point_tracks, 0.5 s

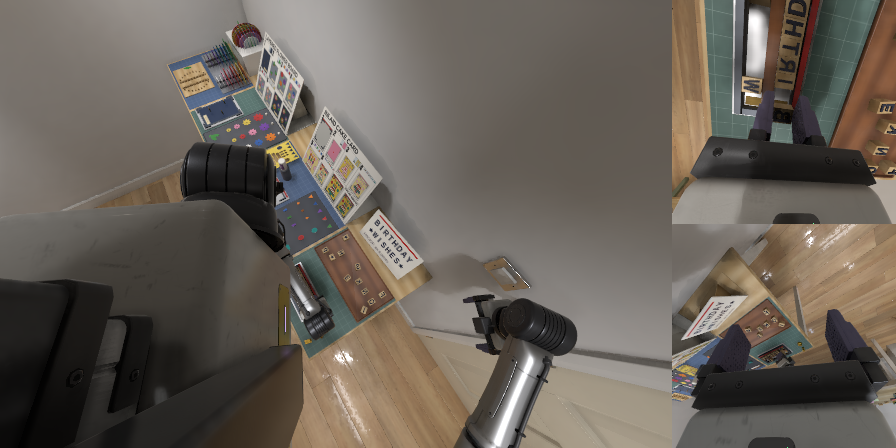R 355 245 556, 0 38 93, 9 92 -37, 94. L -87 297 841, -21 0 98, 86 -48 19, 25. Base. Head 85 68. Camera 1776, 0 -38 -93
0: (514.0, 323.5, 0.445)
1: (471.0, 297.5, 0.577)
2: (486.0, 347.5, 0.535)
10: (316.0, 314.8, 0.723)
11: (317.1, 298.8, 0.845)
12: (306.5, 305.3, 0.836)
base: (0.000, 0.000, 0.000)
head: (1.484, 1.186)

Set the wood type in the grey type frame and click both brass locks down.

0: (513.9, 323.5, 0.445)
1: (470.9, 297.5, 0.578)
2: (486.0, 347.5, 0.535)
10: (314.1, 310.2, 0.742)
11: (314.7, 295.7, 0.863)
12: (305.8, 301.1, 0.856)
